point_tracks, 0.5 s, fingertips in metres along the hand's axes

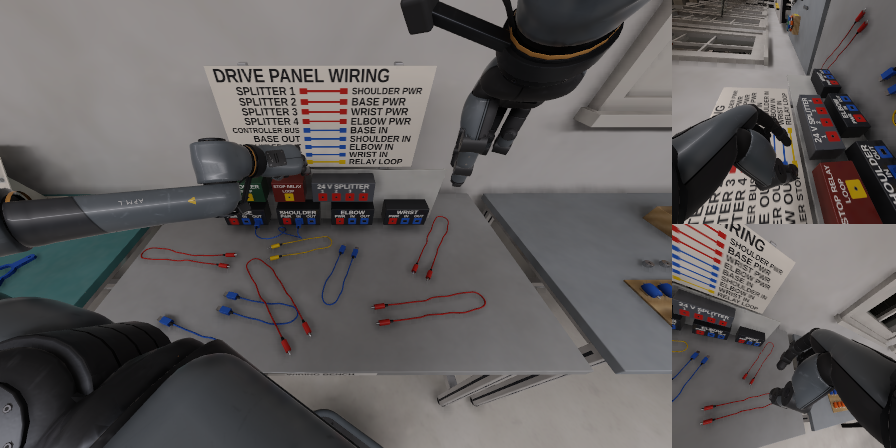R 169 -77 298, 0 72 69, 49 -60 63, 16, tips 17 24 124, 26 69 125, 6 44 75, -13 40 67. L -109 -137 588, -2 -8 100, -96 26 0, 16, tips 17 -24 123, 25 -68 125, 6 -44 75, -13 -40 66. Base. Head 30 44. Camera 596, 0 -72 -70
0: (511.4, 52.2, 0.214)
1: (459.9, 171.3, 0.286)
2: (463.7, 159.2, 0.309)
3 thumb: (0.017, 0.024, 0.124)
4 index: (0.026, 0.069, 0.125)
5 middle: (0.006, 0.044, 0.075)
6 ring: (-0.013, 0.040, 0.067)
10: (283.9, 162.2, 0.469)
11: (286.9, 172.7, 0.588)
12: (299.9, 169.1, 0.588)
13 thumb: (0.017, -0.024, 0.123)
14 index: (0.025, -0.068, 0.125)
15 middle: (0.006, -0.044, 0.075)
16 ring: (-0.013, -0.040, 0.066)
base: (0.000, 0.000, 0.000)
head: (0.516, 0.769)

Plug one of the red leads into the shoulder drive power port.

0: (511.1, 52.2, 0.214)
1: (459.8, 171.3, 0.286)
2: (463.5, 159.2, 0.309)
4 index: (0.025, 0.069, 0.125)
10: (283.7, 162.2, 0.469)
11: (279.7, 174.6, 0.589)
12: (306.9, 167.1, 0.588)
13 thumb: (0.017, 0.005, 0.123)
14 index: (0.029, -0.100, 0.125)
15 middle: (0.006, -0.044, 0.074)
